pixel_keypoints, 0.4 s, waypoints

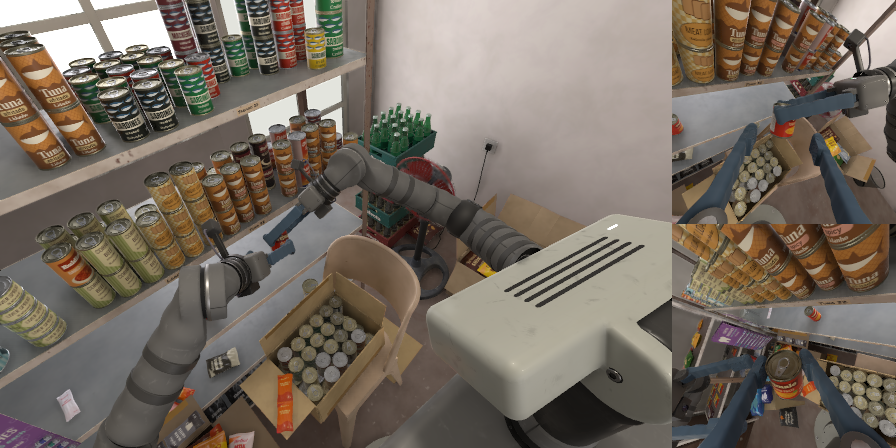R -147 29 792, -71 65 27, 22 -15 96, 48. L -149 66 719, 19 -15 97, 93 -28 -22, 82. Camera 958, -4 -71 -70

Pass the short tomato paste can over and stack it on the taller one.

R473468500435519506444512494 L425549620
